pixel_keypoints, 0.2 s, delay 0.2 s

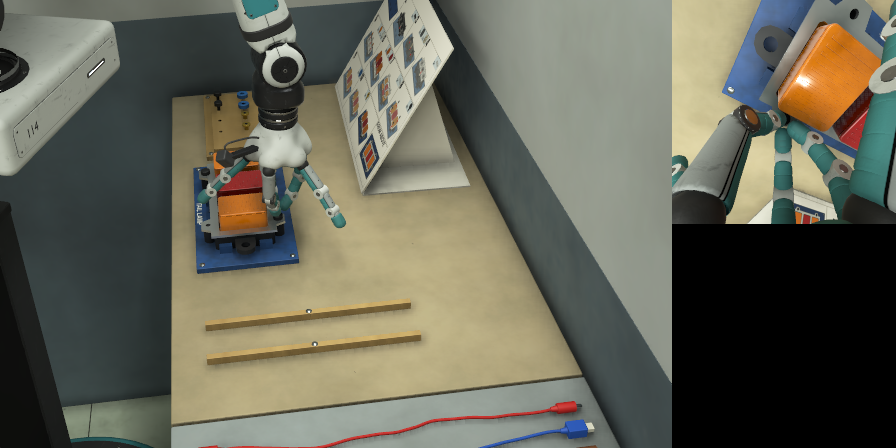R -93 -31 1526, -4 83 56, 25 -54 81, 6, tips 0 -10 146, 111 -36 130, 7 8 146, -7 8 146, -110 -36 131. Base. Camera 901, -3 -82 -57

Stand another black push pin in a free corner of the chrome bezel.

R436336500433447495440426505t500490500i501499499m504508500r495508500l497499498 B500500500
